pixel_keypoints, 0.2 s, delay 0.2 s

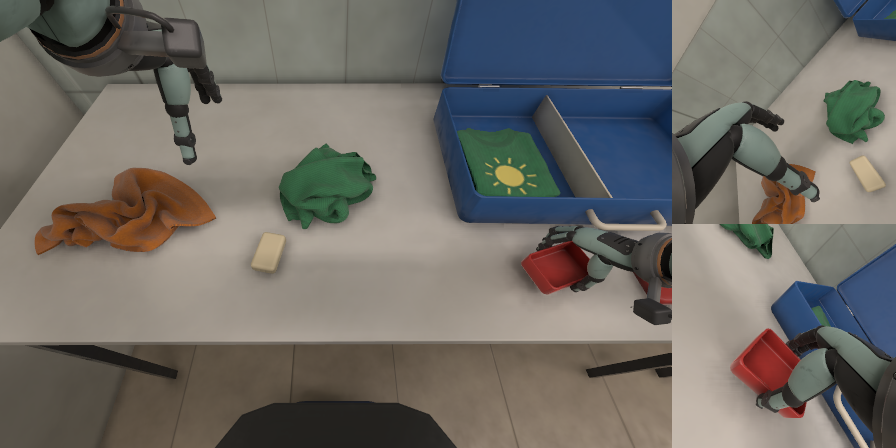R 367 70 481, 0 55 83, -32 -79 52, 60, tips 13 5 105, 18 77 106, 3 77 105. L -146 -110 319, 0 55 83, 0 83 -55, 81, tips 13 10 103, 18 -89 104, 3 -90 105. Base. Head 0 44. Camera 496, 0 -55 -83

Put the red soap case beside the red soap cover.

R829508494773595501749541490t499509500i500496500m500495500 L304147498 B500500500
